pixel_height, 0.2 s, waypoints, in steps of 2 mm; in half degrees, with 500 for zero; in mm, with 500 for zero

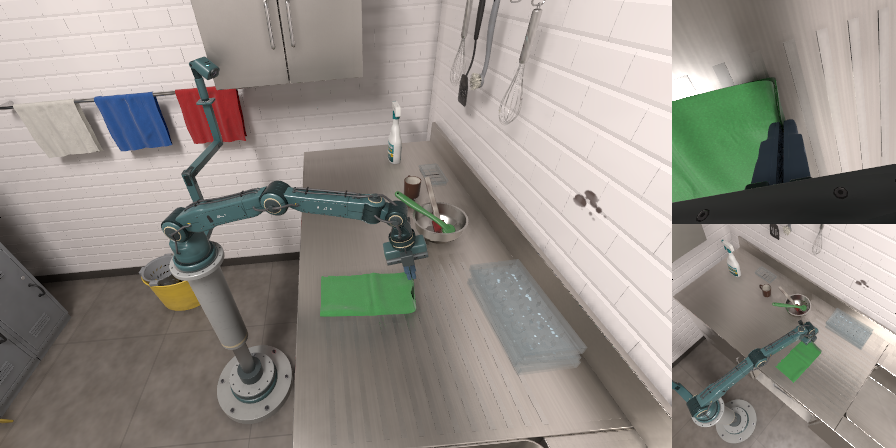R 169 699 627, 23 97 -5, 97 -23 0, 2. Camera 1647, -4 62 78, 100 7 0

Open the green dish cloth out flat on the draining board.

R415278465500501498498
